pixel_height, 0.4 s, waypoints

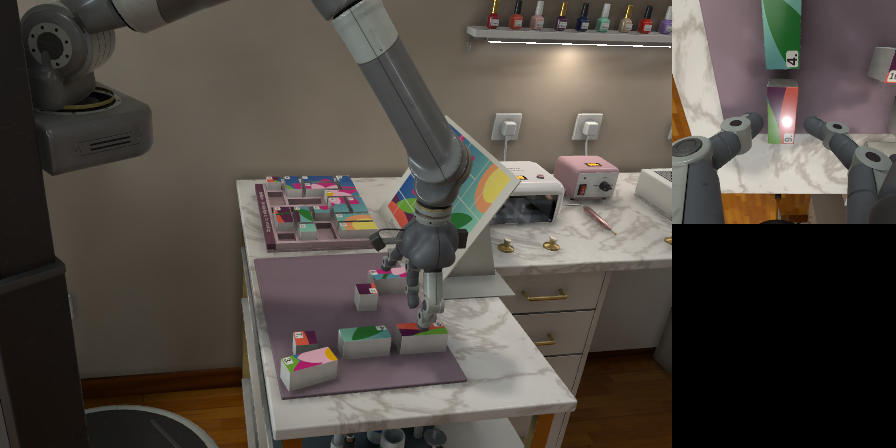R 185 624 950, 0 100 1, -17 -1 99, 43, tips 0 -34 176, 30 125 157, 0 32 178, -30 124 157. Base. Camera 717, 3 44 90, 100 -6 0

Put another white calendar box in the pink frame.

R417325056500499500500t500500500i500500500m500500500r500500500 B500500500
